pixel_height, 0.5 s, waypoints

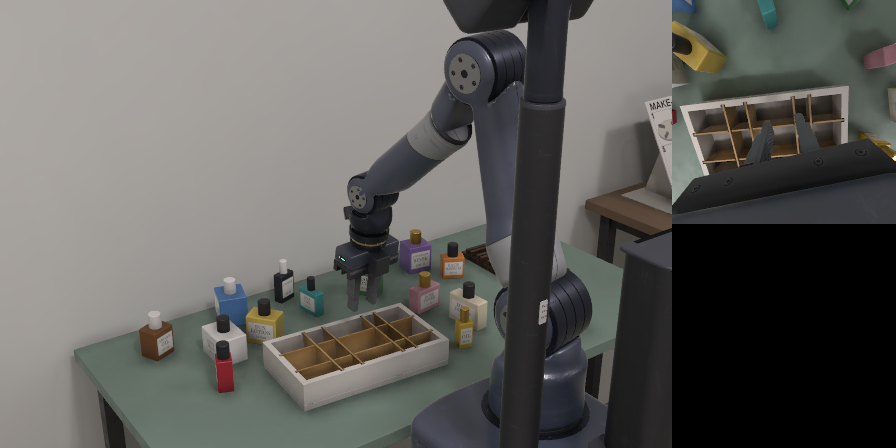R 33 792 1497, -9 99 11, 78 0 62, 32. Base. Camera 899, -1 39 92, 100 2 0

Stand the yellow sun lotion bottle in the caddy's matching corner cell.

R262287110489438486505 B500500500
